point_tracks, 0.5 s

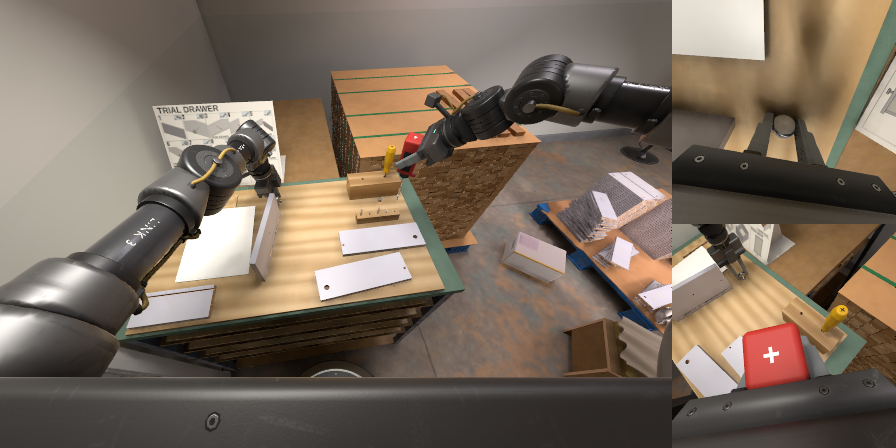R 187 -179 610, -54 18 82, 46 -76 46, 42. L -223 -93 838, 13 55 82, 3 -83 55, 30. Base. Head 0 52. Camera 1514, 0 -61 -79
0: (445.1, 135.4, 0.511)
1: (399.8, 164.6, 0.596)
2: (407.1, 150.5, 0.625)
10: (262.7, 174.8, 0.739)
11: (276.5, 193.1, 0.852)
12: (274.1, 203.5, 0.824)
base: (0.000, 0.000, 0.000)
head: (0.000, 0.909)

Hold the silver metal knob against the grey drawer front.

0: (445.3, 135.2, 0.510)
1: (400.6, 163.3, 0.597)
2: (406.7, 151.5, 0.621)
10: (262.1, 174.8, 0.738)
11: (275.2, 196.1, 0.843)
12: (274.3, 200.3, 0.832)
base: (0.000, 0.000, -0.001)
